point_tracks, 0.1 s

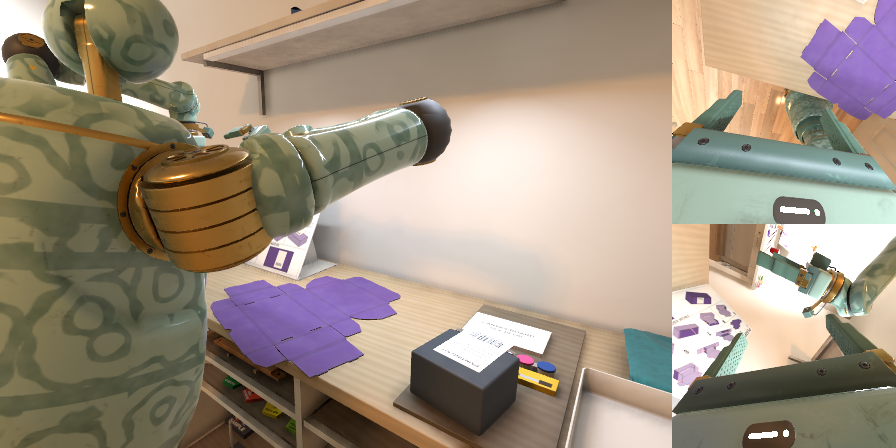R -224 -168 864, -73 -5 68, -46 -70 -54, 110. L -389 -109 936, 1 98 21, 81 12 -58, 110. Base. Camera 394, -1 -98 -21
0: (273.8, 150.1, 0.782)
1: (259.1, 175.1, 0.899)
2: (227.4, 132.3, 0.829)
10: (184.3, 135.7, 0.911)
11: (203.4, 183.2, 0.899)
12: (175.9, 180.9, 0.974)
base: (0.000, 0.000, 0.000)

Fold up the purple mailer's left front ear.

0: (279.5, 165.1, 0.793)
1: (266.8, 197.2, 0.903)
2: (253.9, 147.0, 0.886)
10: (184.2, 135.6, 0.910)
11: (203.3, 183.2, 0.898)
12: (175.8, 180.8, 0.974)
